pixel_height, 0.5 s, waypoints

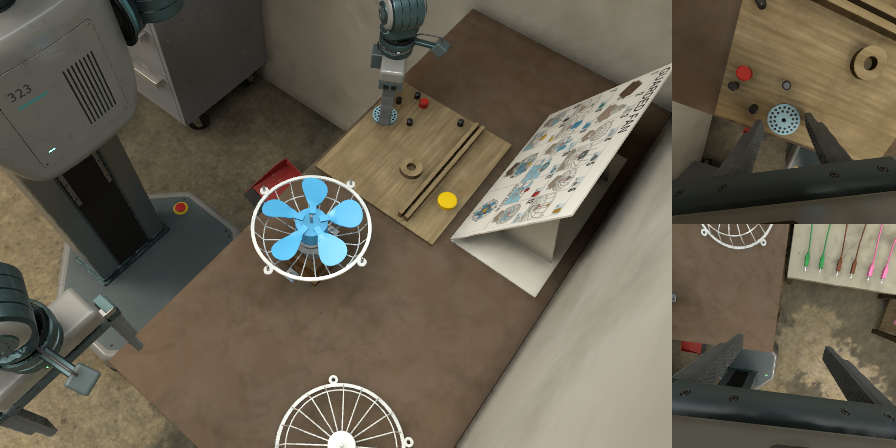R -295 715 165, 0 100 0, -63 0 -78, 128. L 137 911 813, 0 100 0, -15 0 -99, 66. Base. Camera 952, 3 87 49, 100 -3 0

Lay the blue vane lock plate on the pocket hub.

R089381237 L384111024500500500500 B500500500
